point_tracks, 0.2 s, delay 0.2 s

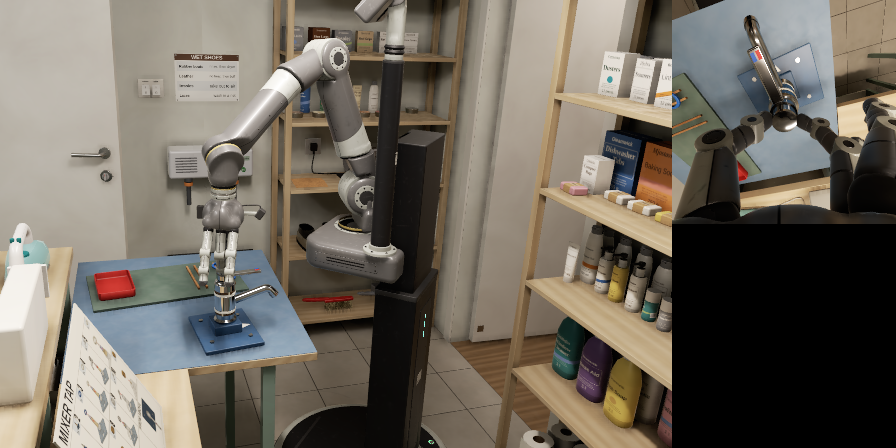R -281 102 1611, -4 95 31, -1 31 -95, 29, tips 0 -27 175, 30 107 169, 0 25 177, -30 107 169. Base. Camera 834, 5 -94 -33
0: (222.7, 218.1, 1.574)
1: (224.9, 259.9, 1.634)
2: (221.4, 267.1, 1.588)
3: (0.000, -0.027, 0.175)
4: (0.030, 0.107, 0.169)
5: (0.000, 0.025, 0.177)
6: (-0.030, 0.107, 0.169)
base: (0.000, 0.000, 0.000)

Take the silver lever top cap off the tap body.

0: (220.0, 209.7, 1.564)
1: (222.1, 253.1, 1.618)
2: (219.2, 257.9, 1.586)
3: (0.000, -0.003, 0.166)
4: (0.030, 0.096, 0.176)
5: (0.000, -0.009, 0.161)
6: (-0.030, 0.096, 0.176)
